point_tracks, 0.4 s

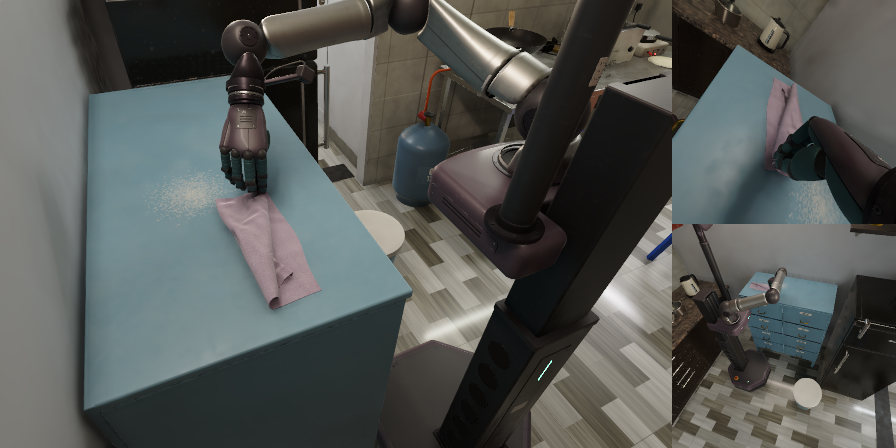R -138 -70 722, -5 78 62, 10 62 -78, 0, tips 14 43 125, 22 52 126, 5 49 124, -13 47 122, -28 49 109. Camera 1575, 2 -75 -66
0: (252.8, 120.8, 0.648)
1: (258.2, 180.9, 0.729)
2: (257.7, 187.0, 0.714)
3: (0.014, 0.043, 0.125)
4: (0.022, 0.052, 0.126)
5: (0.005, 0.049, 0.124)
6: (-0.013, 0.047, 0.122)
7: (-0.028, 0.049, 0.109)

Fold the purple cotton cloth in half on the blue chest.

0: (254.6, 124.2, 0.653)
1: (259.8, 183.5, 0.734)
2: (259.3, 189.6, 0.719)
3: (0.017, 0.059, 0.118)
4: (0.020, 0.041, 0.122)
5: (0.005, 0.047, 0.123)
7: (-0.028, 0.048, 0.109)
